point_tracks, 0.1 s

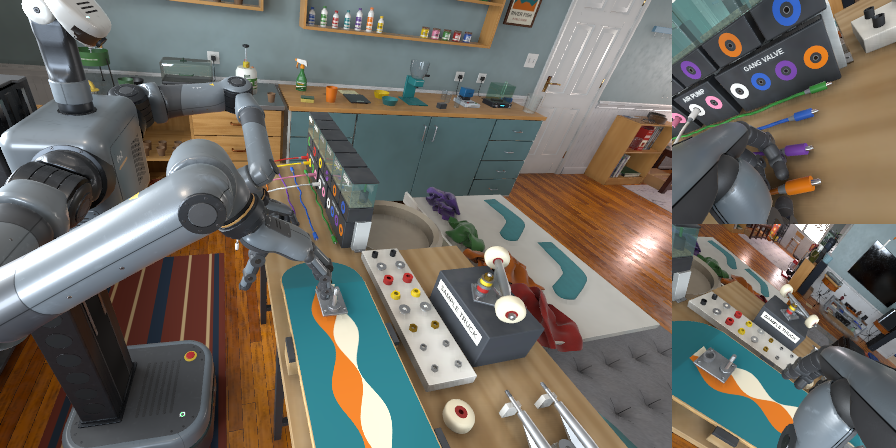R -82 90 555, -12 82 56, 97 -2 24, 96, tips 17 -13 122, 29 106 123, 6 107 125, -18 107 121. L -164 36 1046, -6 86 51, -72 32 -62, 7, tips 17 -30 107, 25 -63 108, 6 -44 75, -13 -40 67. Base. Camera 1570, 12 -82 -56
0: (286.4, 216.8, 0.488)
1: (245.5, 281.9, 0.541)
2: (319.0, 277.4, 0.569)
3: (0.017, -0.013, 0.122)
4: (0.029, 0.106, 0.123)
5: (0.006, 0.107, 0.125)
6: (-0.018, 0.107, 0.121)
10: (279.2, 199.2, 0.985)
11: (276.5, 236.6, 1.038)
12: (283.8, 233.6, 1.054)
13: (0.017, -0.030, 0.107)
14: (0.025, -0.063, 0.108)
15: (0.006, -0.044, 0.075)
16: (-0.013, -0.040, 0.067)
base: (0.000, 0.000, 0.000)

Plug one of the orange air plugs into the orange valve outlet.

0: (286.9, 216.9, 0.488)
1: (245.8, 281.8, 0.541)
2: (319.3, 277.5, 0.569)
10: (279.2, 199.9, 0.986)
11: (276.8, 237.0, 1.040)
12: (283.4, 234.3, 1.055)
13: (0.017, -0.032, 0.108)
14: (0.025, -0.060, 0.109)
15: (0.006, -0.044, 0.074)
16: (-0.013, -0.041, 0.067)
